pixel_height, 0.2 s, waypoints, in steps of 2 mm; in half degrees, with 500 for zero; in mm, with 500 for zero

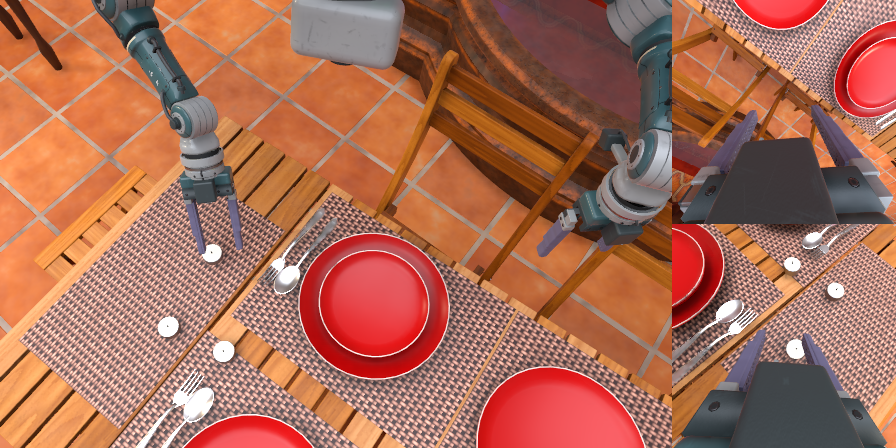R -206 850 360, 8 79 -61, -99 1 -12, 54. L 345 695 291, 0 100 0, -100 0 -10, 80. Camera 1636, 0 91 42, 100 0 0

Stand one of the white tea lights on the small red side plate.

R208240393500504500500 L574245471500500500500
